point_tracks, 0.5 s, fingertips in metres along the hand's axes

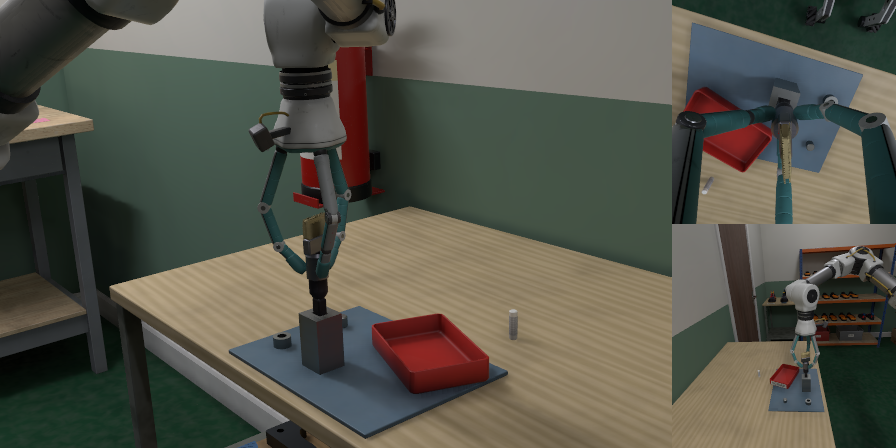R -23 49 1030, 5 96 28, -38 -24 89, 22, tips 0 -16 199, 15 9 199, -17 9 199. Base. Camera 476, -5 -96 -28
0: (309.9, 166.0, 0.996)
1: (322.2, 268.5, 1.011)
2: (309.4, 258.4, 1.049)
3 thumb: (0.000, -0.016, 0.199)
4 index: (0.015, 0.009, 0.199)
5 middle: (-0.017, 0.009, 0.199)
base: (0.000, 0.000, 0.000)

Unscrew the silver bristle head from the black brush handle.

0: (310.2, 165.3, 0.996)
1: (327.7, 262.8, 1.027)
2: (305.1, 262.5, 1.033)
3 thumb: (0.000, -0.008, 0.197)
4 index: (0.007, 0.003, 0.196)
5 middle: (-0.006, 0.003, 0.195)
